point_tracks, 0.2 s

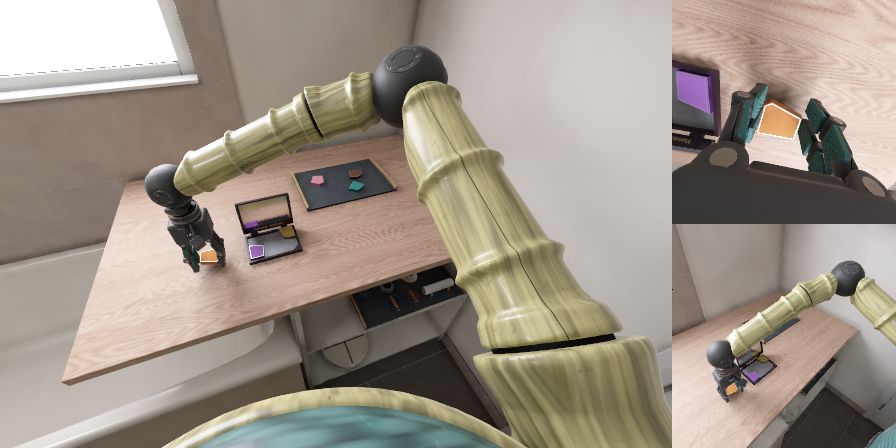R -332 89 710, 0 72 70, -96 20 -20, 52. Camera 601, 0 -72 -69
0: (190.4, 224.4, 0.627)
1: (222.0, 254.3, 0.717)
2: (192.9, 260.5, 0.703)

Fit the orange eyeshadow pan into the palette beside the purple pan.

0: (208.5, 212.4, 0.635)
1: (235.7, 243.9, 0.724)
2: (211.0, 249.0, 0.712)
